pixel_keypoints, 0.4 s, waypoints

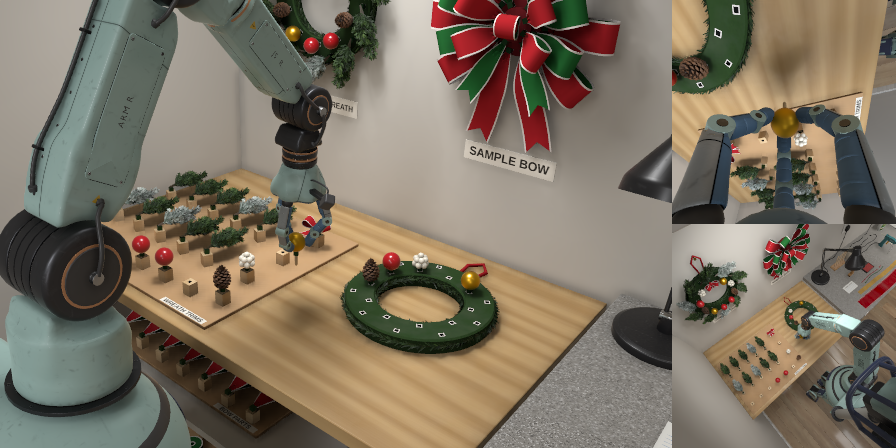R -71 27 1200, -6 88 48, -100 -2 -10, 27, tips 0 -21 146, 20 12 146, -18 11 145. Base. Camera 690, 3 -90 -43

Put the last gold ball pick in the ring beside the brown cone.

R524452499529541500511543498t500528484i467479476m532481476 B500500500
